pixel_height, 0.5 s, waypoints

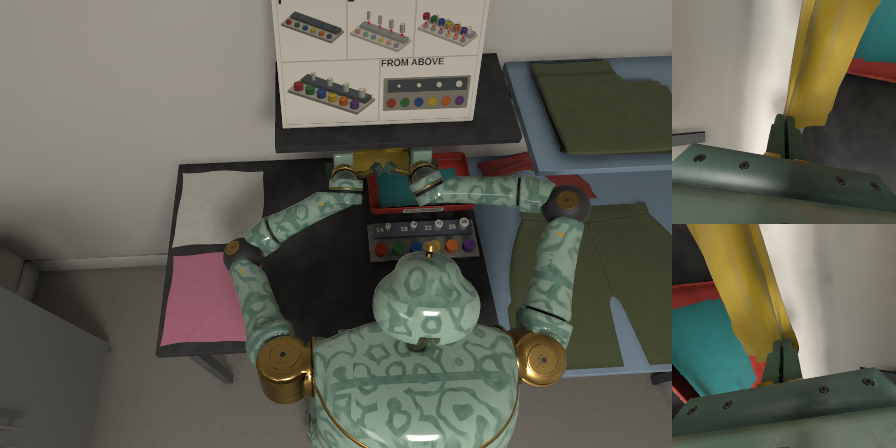R 212 1013 748, -4 50 87, -3 -87 50, 2. L 21 1015 738, -3 50 87, 3 87 -50, 2. Base. Camera 1197, 0 89 46, 100 0 0

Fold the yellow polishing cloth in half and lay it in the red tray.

R445144183498500500498 L375146181499500500499 B500500500
